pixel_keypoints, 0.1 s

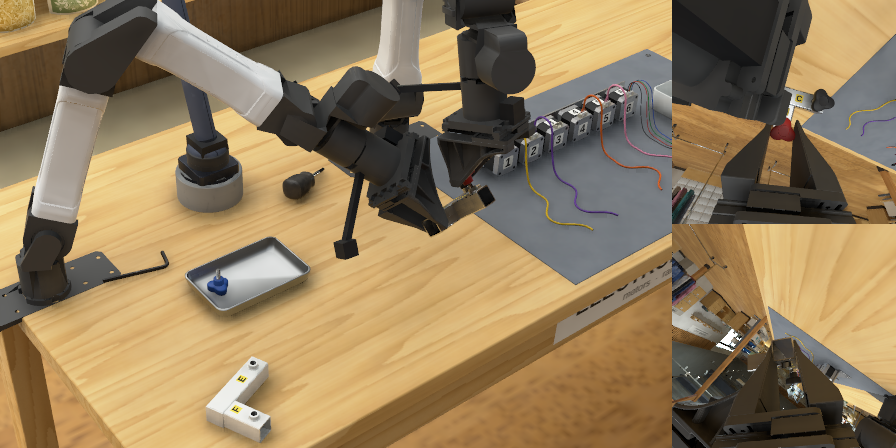R 131 1 1487, 80 42 43, -57 29 77, 25. L 166 -66 1483, 12 90 41, 60 -40 70, 29. Camera 986, 2 -80 -60

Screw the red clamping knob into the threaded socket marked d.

R526441500605494503588504497 L610301495640409500608440500
